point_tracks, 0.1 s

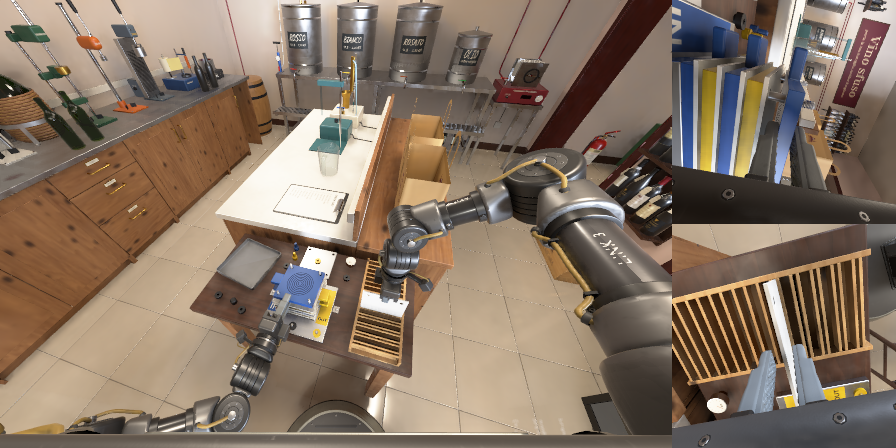R 152 216 682, 0 70 72, -26 69 -67, 19. L -152 237 700, 27 -63 73, 3 -75 -66, 14. Base. Head 0 46. Camera 1615, 0 -70 -72
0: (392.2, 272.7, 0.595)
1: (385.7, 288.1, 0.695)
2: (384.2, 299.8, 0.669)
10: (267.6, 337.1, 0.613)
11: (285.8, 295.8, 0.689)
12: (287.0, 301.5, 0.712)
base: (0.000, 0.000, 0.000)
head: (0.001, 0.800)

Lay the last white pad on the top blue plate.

0: (391.3, 275.8, 0.605)
1: (385.0, 290.6, 0.704)
2: (383.5, 302.2, 0.678)
10: (267.4, 337.0, 0.613)
11: (285.9, 296.9, 0.694)
12: (286.6, 300.3, 0.707)
head: (0.000, 0.800)
